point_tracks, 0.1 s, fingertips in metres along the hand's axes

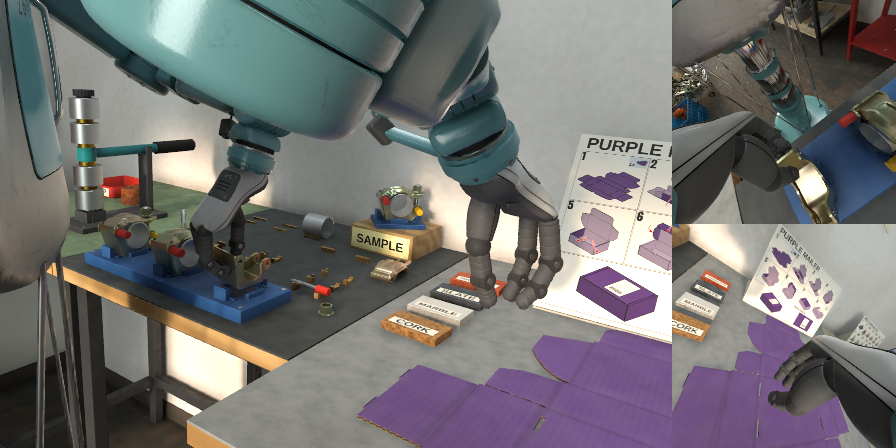R 158 64 535, -5 97 25, 91 -6 42, 17, tips 15 31 124, 21 62 126, 4 63 125. L -153 53 788, 4 82 57, 57 -49 66, 9, tips 14 -32 124, 23 -55 125, 7 -56 125. Base. Camera 335, 6 -97 -25
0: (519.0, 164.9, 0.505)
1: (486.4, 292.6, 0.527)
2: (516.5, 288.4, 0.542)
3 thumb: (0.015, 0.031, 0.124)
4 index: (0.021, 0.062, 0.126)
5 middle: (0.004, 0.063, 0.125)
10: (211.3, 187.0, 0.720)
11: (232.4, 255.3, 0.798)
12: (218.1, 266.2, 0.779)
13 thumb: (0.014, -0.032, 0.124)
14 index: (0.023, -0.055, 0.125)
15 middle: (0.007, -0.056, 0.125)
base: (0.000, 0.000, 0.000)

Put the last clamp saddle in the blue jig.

0: (518.6, 164.8, 0.505)
1: (485.8, 292.5, 0.527)
2: (516.5, 288.3, 0.542)
4 index: (0.021, 0.063, 0.126)
5 middle: (0.004, 0.064, 0.125)
10: (210.3, 191.9, 0.720)
11: (230.2, 259.9, 0.797)
12: (220.5, 267.9, 0.783)
13 thumb: (0.017, -0.049, 0.118)
14 index: (0.022, -0.047, 0.121)
15 middle: (0.006, -0.048, 0.121)
